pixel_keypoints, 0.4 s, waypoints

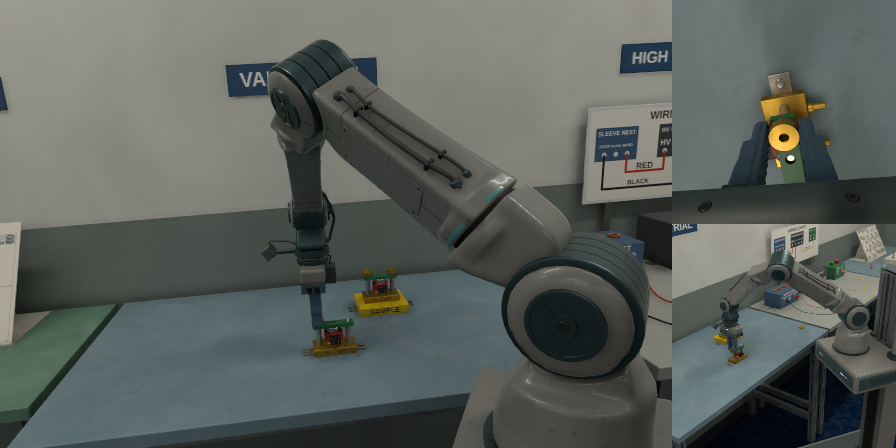R -39 192 961, 6 97 23, -1 -23 97, 24. Base. Camera 489, -6 -97 -24

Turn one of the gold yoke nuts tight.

R476555500480646494481630506 B500500500
